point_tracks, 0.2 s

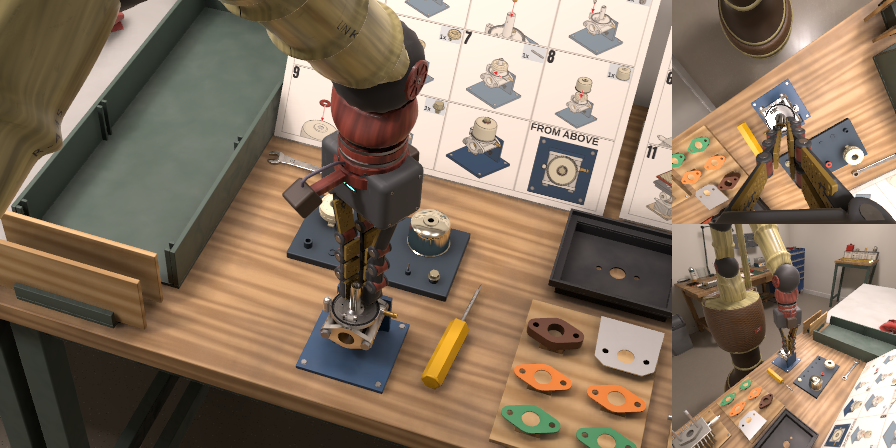R 30 58 1144, -1 70 72, -64 -56 53, 8. Base. Camera 947, 2 -70 -71
0: (369.0, 196.1, 1.058)
1: (373.8, 288.2, 1.137)
2: (355.8, 272.3, 1.151)
base: (0.000, 0.000, 0.000)

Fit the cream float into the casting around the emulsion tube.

0: (369.9, 169.1, 1.046)
1: (388.5, 275.3, 1.114)
2: (343.8, 237.3, 1.150)
